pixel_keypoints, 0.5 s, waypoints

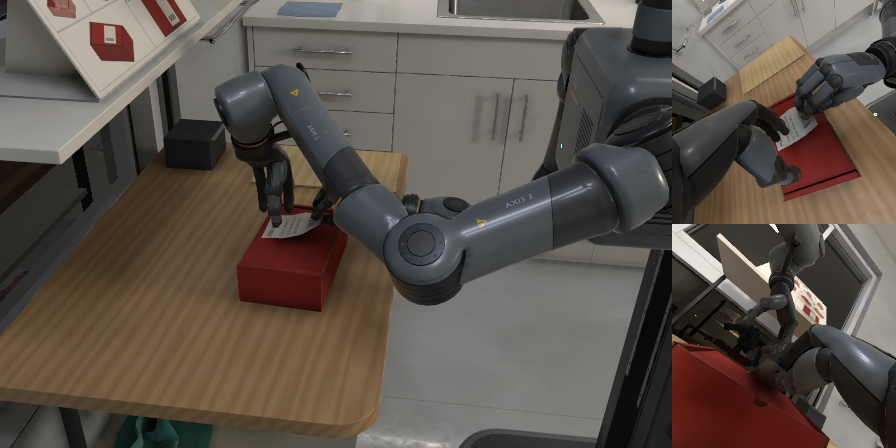R -24 -14 1198, -85 33 40, -48 -80 -36, 0, tips 16 42 123, 24 54 125, 6 55 125, -13 51 120. L -93 -22 1137, 7 95 32, -7 32 -94, 51, tips 17 -13 124, 27 -81 125, 6 -81 125, -16 -81 121. Base. Camera 1487, 1 -86 -51

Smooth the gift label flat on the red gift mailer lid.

R546450501488493501482479501t501506498i500493497m500497499r500500500 L443405551447516553452497546t500500500i500500500m500500500r500500500 B500500500
